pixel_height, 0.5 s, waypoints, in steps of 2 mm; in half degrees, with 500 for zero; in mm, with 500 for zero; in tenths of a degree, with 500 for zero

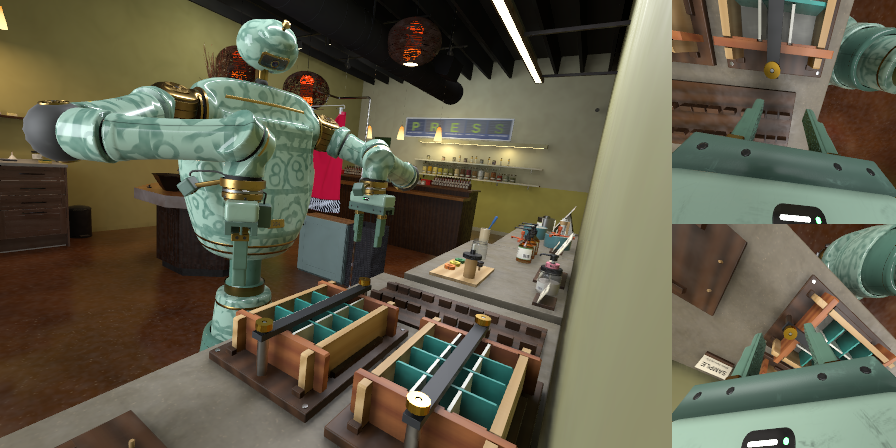R -140 195 544, 0 100 0, -25 0 97, 55. L 101 196 874, 0 100 -1, -73 1 68, 55. Base. Camera 1245, 2 18 98, 100 -10 0

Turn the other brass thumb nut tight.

R213263531500500501500 L366231531501500500500 B500500500
